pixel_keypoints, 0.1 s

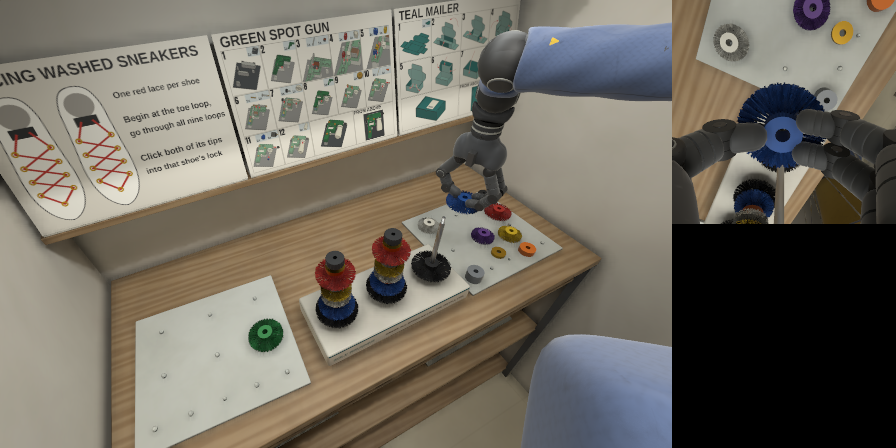R 315 -60 812, 3 73 69, 75 44 -50, 22, tips 0 -26 158, 15 19 161, -15 18 160. Base. Camera 1542, -2 -73 -68

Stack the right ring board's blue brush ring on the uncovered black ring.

R637386440618451441629458449t500506498i500494498m500494497 B500500500
